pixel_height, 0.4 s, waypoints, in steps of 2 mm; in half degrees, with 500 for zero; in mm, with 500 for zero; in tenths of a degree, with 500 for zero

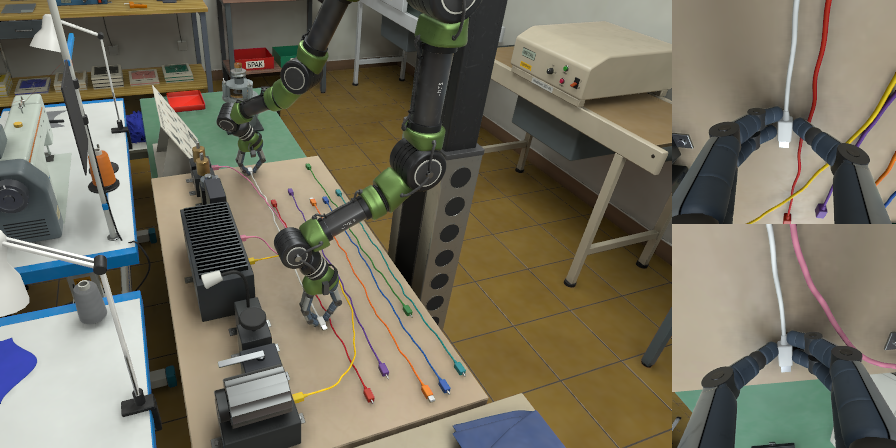R -279 951 1676, -5 100 7, -94 -3 -35, 9, tips 0 -14 145, 12 11 146, -12 15 146. L -5 950 932, 0 100 -9, 94 3 35, 12, tips 0 17 146, 12 -10 147, -12 -15 147. Base. Camera 1768, 2 58 82, 100 -4 0

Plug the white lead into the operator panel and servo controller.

R250167413500500500491t500513495i500492497m500491497 L319314412500500500488t500489496i500508496m500508497 B500500500
